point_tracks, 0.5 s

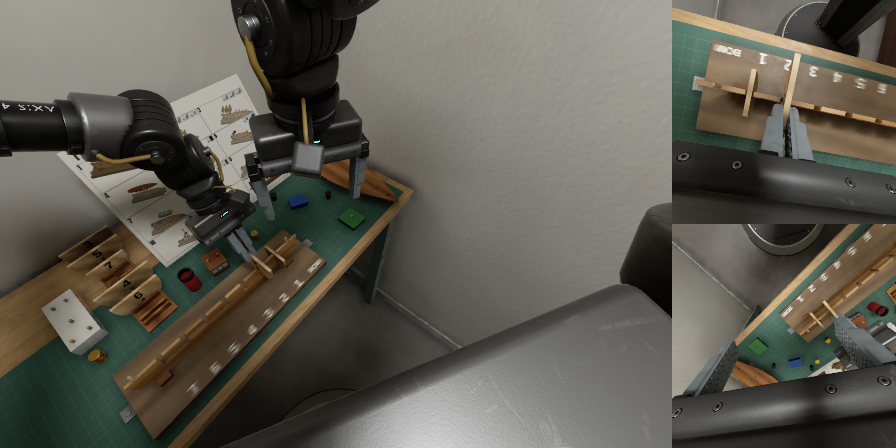R -31 -35 382, 0 61 79, -94 26 -20, 110. L -178 60 569, 34 77 54, -63 61 -48, 5. Base. Camera 599, 0 -61 -79
0: (304.3, 116.7, 0.287)
1: (356.2, 186.0, 0.395)
2: (264.3, 209.4, 0.369)
10: (213.4, 205.0, 0.504)
11: (242.5, 256.6, 0.563)
12: (252.0, 248.5, 0.575)
base: (0.000, 0.000, 0.000)

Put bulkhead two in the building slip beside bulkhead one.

0: (304.5, 116.7, 0.287)
1: (356.4, 186.0, 0.395)
2: (264.5, 209.4, 0.369)
10: (220.2, 218.0, 0.534)
11: (248.0, 264.9, 0.594)
12: (255.2, 258.6, 0.604)
